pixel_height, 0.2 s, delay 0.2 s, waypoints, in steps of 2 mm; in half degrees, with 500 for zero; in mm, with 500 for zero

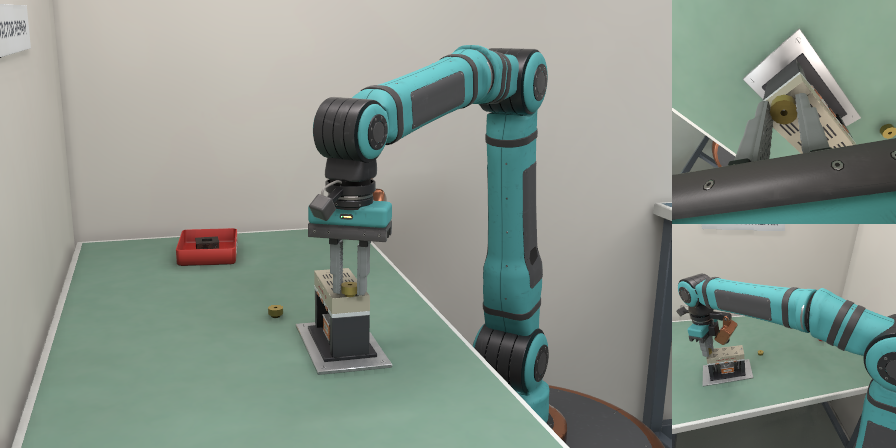R 19 379 1085, 0 100 0, -97 0 24, 24. Camera 1359, 0 26 97, 100 0 0

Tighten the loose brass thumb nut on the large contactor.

R349283490500501500516
